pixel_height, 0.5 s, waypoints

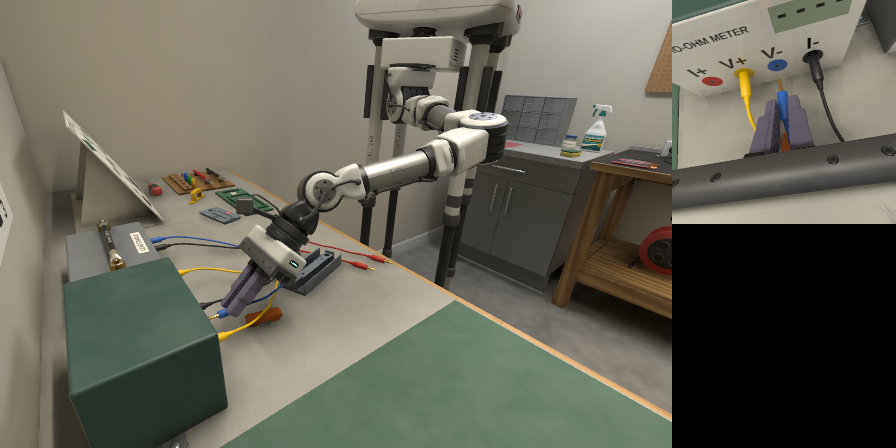R -149 322 415, -57 69 -44, -61 0 79, 11. Base. Camera 372, 1 40 92, 100 -3 0

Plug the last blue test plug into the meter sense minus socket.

R224310045500500500489 B500500500
